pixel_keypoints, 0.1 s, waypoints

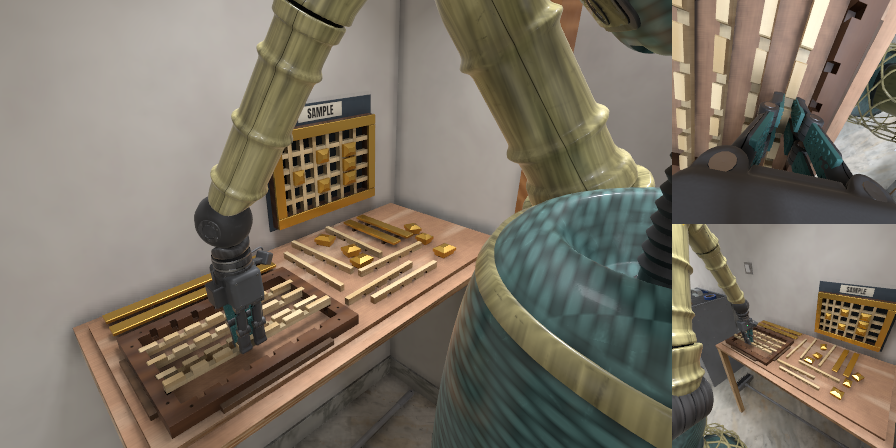R -157 200 720, 7 90 44, 66 28 -69, 12. Camera 533, -3 -91 -41

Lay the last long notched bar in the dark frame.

R402585505410665498416672509
